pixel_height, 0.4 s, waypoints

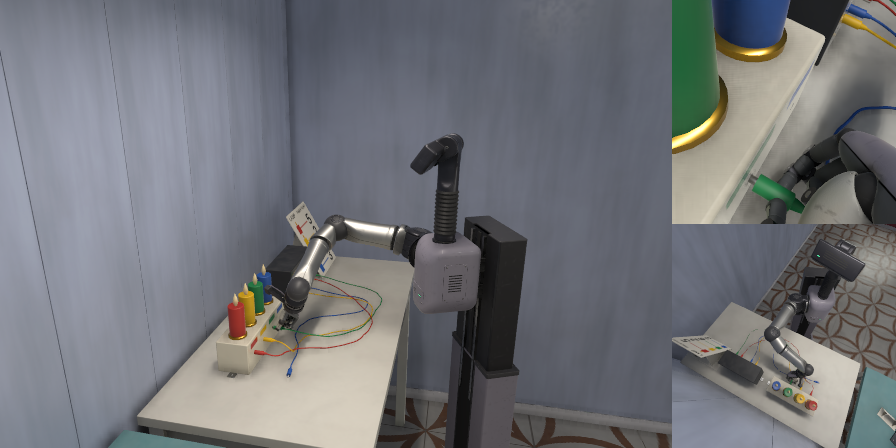R -192 840 1455, -50 85 -17, 27 34 90, 1, tips 14 29 89, 15 48 91, 5 38 53, -8 36 47. Base. Camera 881, 0 31 95, 100 1 0

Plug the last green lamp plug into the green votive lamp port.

R275330041500504499499t504520487i505480486m500500500r500500500 B500500500
